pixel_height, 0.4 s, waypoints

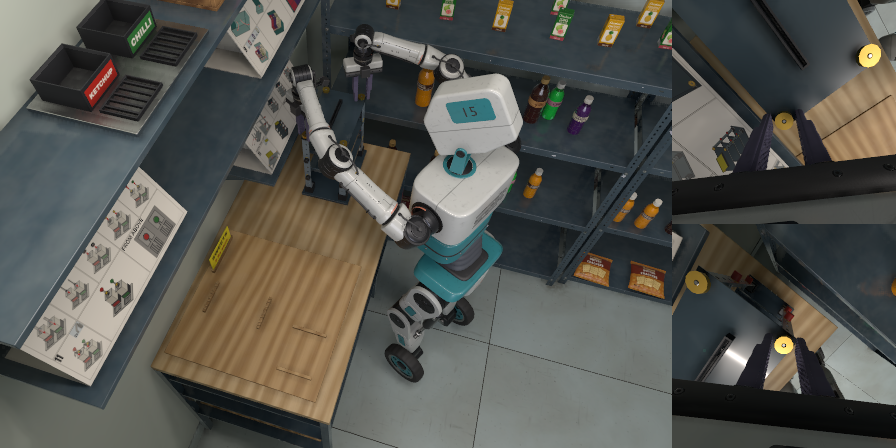R 83 1394 1480, 0 100 0, 98 0 21, 34. L -115 1393 1294, 0 100 0, 67 0 -74, 34. Base. Camera 1727, -1 83 55, 100 1 0

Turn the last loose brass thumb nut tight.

R361095333500400500500 L305133333501400500500 B500500500
